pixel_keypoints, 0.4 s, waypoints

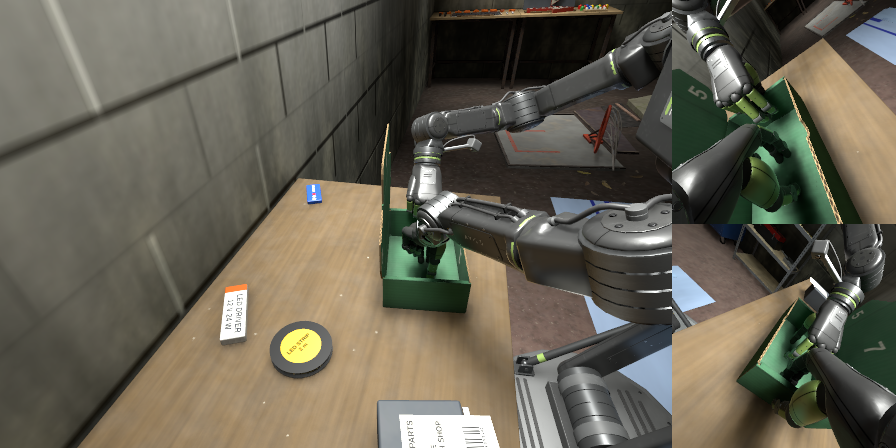R 216 1 889, 1 82 57, -16 57 -81, 10, tips 15 33 124, 23 56 123, 6 59 123, -10 43 53, -22 42 51. L 196 89 804, 4 83 56, 0 56 -83, 36, tips 15 -20 125, 24 -71 125, 6 -71 125, -10 -40 66, -21 -39 60. Base. Camera 1356, -6 -82 -56

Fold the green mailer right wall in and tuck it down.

R595424496590483506590503482t500488500i501516502m501513502r500498510l501497508 L595502509591579518588560502t500493500i500500500m500499500r500500500l500500500 B500500500
